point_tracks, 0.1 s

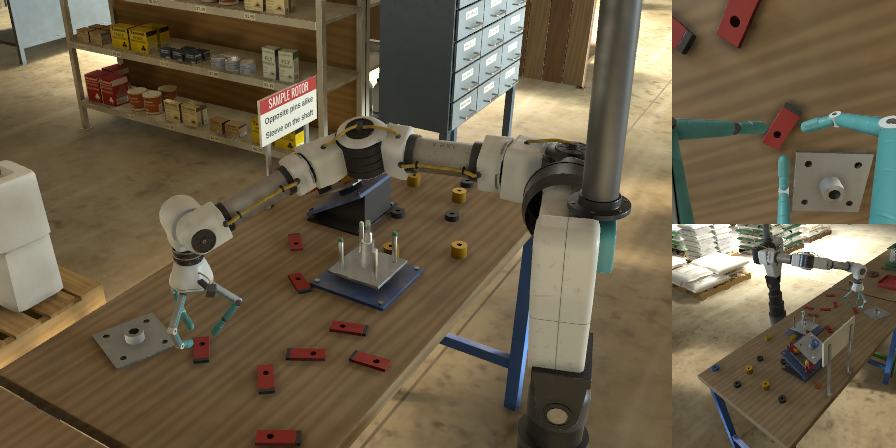R -284 246 1577, 1 88 47, -99 8 -12, 51, tips 0 -32 171, 28 16 172, -28 16 171. Base. Camera 988, -1 -88 -48
0: (192.3, 293.3, 1.520)
1: (215.6, 340.1, 1.581)
2: (181.0, 343.4, 1.573)
3: (0.000, -0.032, 0.171)
4: (0.028, 0.016, 0.172)
5: (-0.028, 0.016, 0.171)
base: (0.000, 0.000, 0.000)

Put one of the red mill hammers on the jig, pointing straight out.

0: (190.3, 299.0, 1.523)
1: (213.1, 345.6, 1.584)
2: (178.8, 348.6, 1.576)
4: (0.027, 0.016, 0.171)
5: (-0.028, 0.016, 0.172)
